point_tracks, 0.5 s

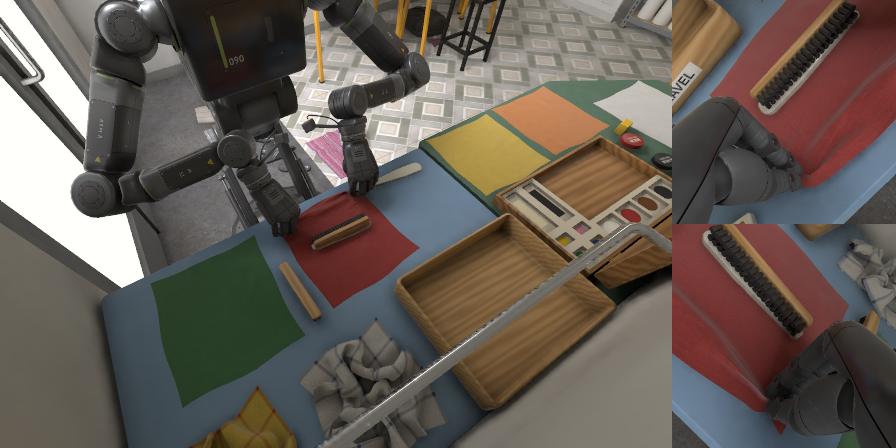R -114 4 791, 1 57 82, 73 56 -40, 0, tips 15 38 126, 22 50 126, 4 49 126, -12 47 122, -27 48 109. L 47 -86 849, 2 56 83, -29 -79 54, 0, tips 15 -41 126, 21 -48 125, 4 -50 126, -13 -47 122, -27 -49 109. Base. Camera 663, -2 -57 -82
0: (281.0, 192.9, 0.692)
1: (285.8, 222.2, 0.795)
2: (291.2, 226.8, 0.787)
3: (0.015, 0.038, 0.126)
4: (0.022, 0.050, 0.126)
5: (0.004, 0.049, 0.126)
6: (-0.012, 0.047, 0.122)
7: (-0.027, 0.048, 0.109)
10: (354.2, 157.1, 0.749)
11: (351.5, 187.7, 0.854)
12: (353.9, 193.3, 0.843)
13: (0.015, -0.041, 0.126)
14: (0.021, -0.048, 0.125)
15: (0.004, -0.050, 0.126)
16: (-0.013, -0.047, 0.122)
17: (-0.027, -0.049, 0.109)
base: (0.000, 0.000, 0.000)

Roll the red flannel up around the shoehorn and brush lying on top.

0: (282.1, 194.4, 0.693)
1: (286.5, 223.4, 0.796)
2: (292.0, 228.0, 0.788)
3: (0.017, 0.054, 0.120)
4: (0.021, 0.043, 0.123)
5: (0.005, 0.045, 0.123)
10: (354.8, 159.0, 0.751)
11: (352.0, 189.2, 0.855)
12: (354.5, 194.8, 0.844)
13: (0.016, -0.056, 0.121)
14: (0.021, -0.042, 0.122)
15: (0.004, -0.044, 0.124)
16: (-0.013, -0.048, 0.122)
